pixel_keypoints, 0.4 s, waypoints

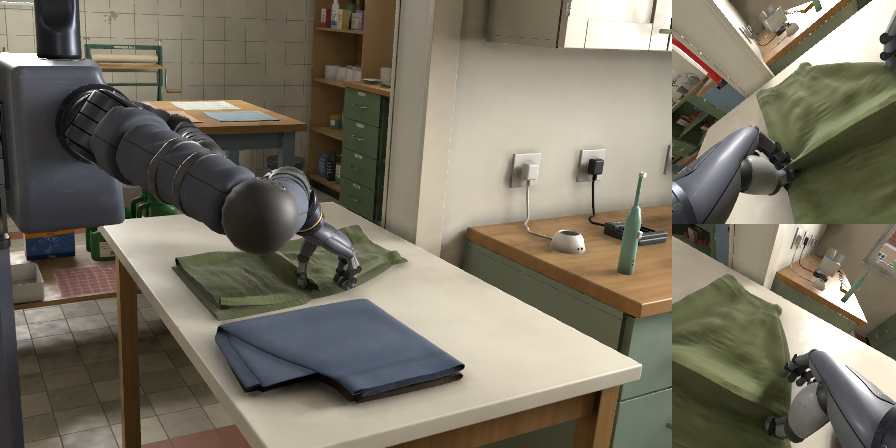R -28 102 1356, -18 88 43, 88 -5 47, 60, tips 15 10 124, 21 84 125, 4 84 125, -13 85 122, -28 87 109. L -161 49 1539, -2 96 27, -85 13 -51, 2, tips 16 -42 125, 23 -57 127, 4 -61 125, -13 -51 122, -27 -53 110. Base. Camera 502, 5 -96 -28

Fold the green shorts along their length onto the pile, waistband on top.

R493502500465591501500585499t500500500i500500500m500500500r500499500l500499500 L422452500419537501425536499t501483493i498516494m500502499r500500500l500500500 B500500500
